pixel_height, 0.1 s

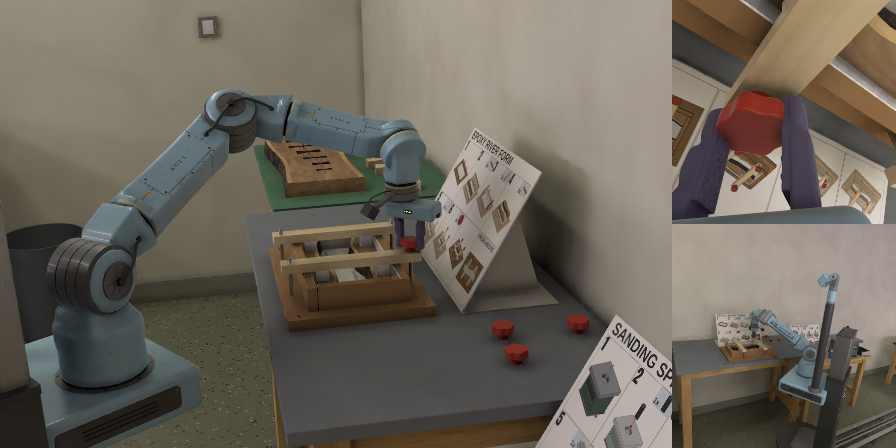R 106 582 1674, 1 100 1, -84 0 55, 32. Base. Camera 693, -1 31 95, 100 5 0

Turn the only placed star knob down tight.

R402240111499506501490 B500500500
